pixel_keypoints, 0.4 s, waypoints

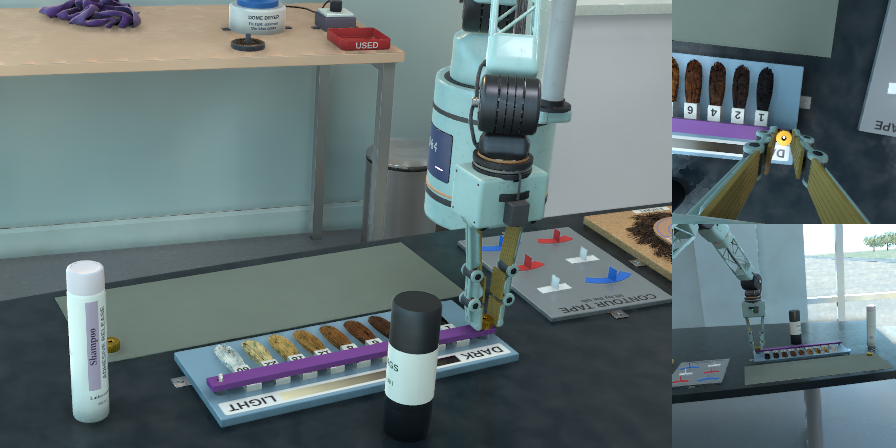R 236 137 1716, -5 92 39, 91 -12 40, 26. Camera 839, 5 -92 -39

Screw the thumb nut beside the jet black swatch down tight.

R655524500631632498663623502
